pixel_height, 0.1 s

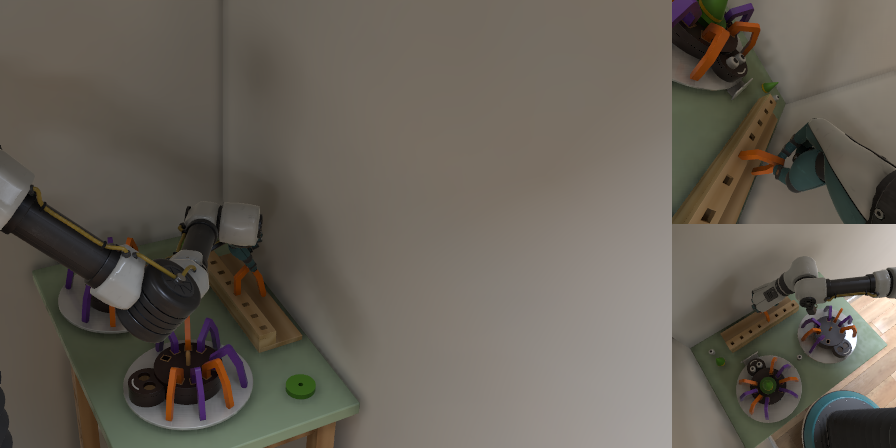R -103 1044 1464, 35 91 24, -47 -5 88, 0, tips 15 36 124, 16 57 125, 6 43 73, -10 40 65, -21 40 58. Base. Camera 1156, 4 54 84, 100 -7 0

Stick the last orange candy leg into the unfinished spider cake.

R239252141491484497500t501511496i502490497m500500497r500500497l501500497 B500500500
